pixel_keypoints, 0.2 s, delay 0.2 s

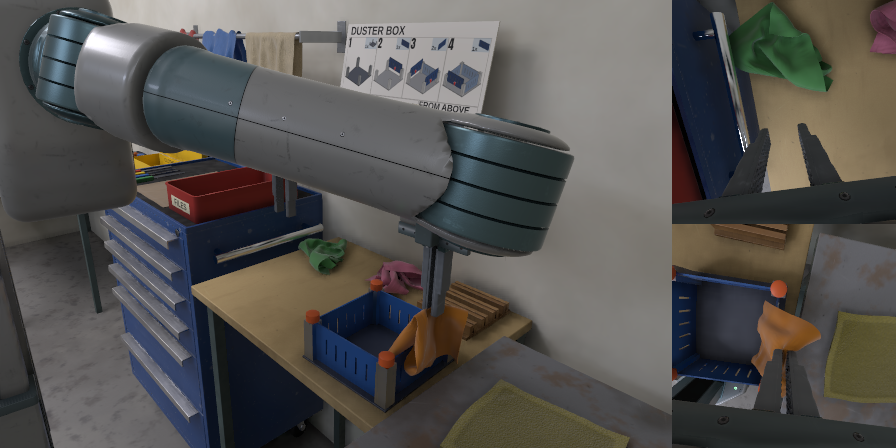R 161 136 812, -1 94 35, 70 26 -67, 6. L -132 -38 1266, -1 93 36, 67 27 -69, 38. Base. Camera 1428, 1 -93 -36

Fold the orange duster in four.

R582537541573628537583635541 L447409500455481500442473500 B500500500
